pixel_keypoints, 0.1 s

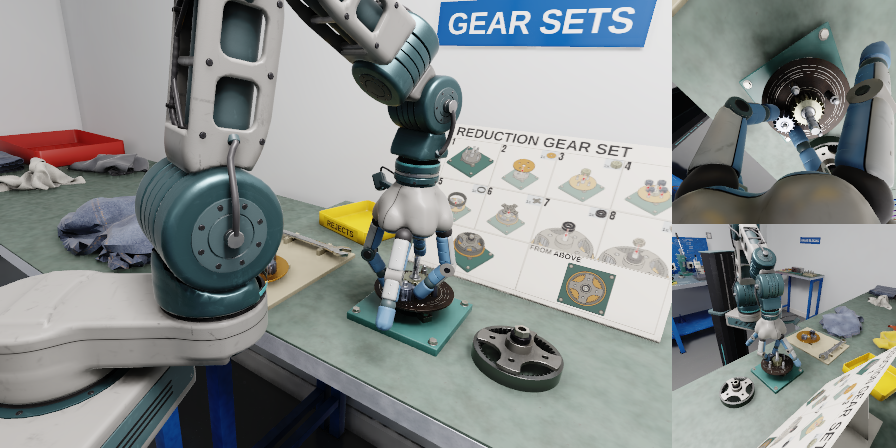R 102 91 619, -4 93 36, 93 16 -33, 25, tips 0 -21 156, 116 0 145, 0 23 157, -116 0 145. Base. Camera 371, 4 -93 -36

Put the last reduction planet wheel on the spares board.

R575476499557585495577592503t500509496i493500505m500486494r507500505 B500500500
